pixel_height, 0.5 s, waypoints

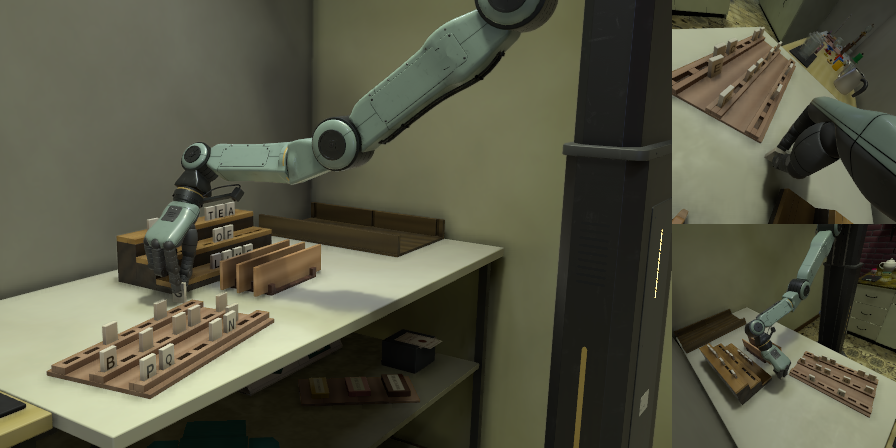R -318 433 1473, 2 100 5, -48 5 -88, 0, tips 20 41 149, 22 64 151, 8 53 78, -13 51 69. Base. Camera 477, 0 20 98, 100 -1 0

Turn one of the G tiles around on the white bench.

R177283042500500500503t500496500i499503501m500500500r500500500 B500500500
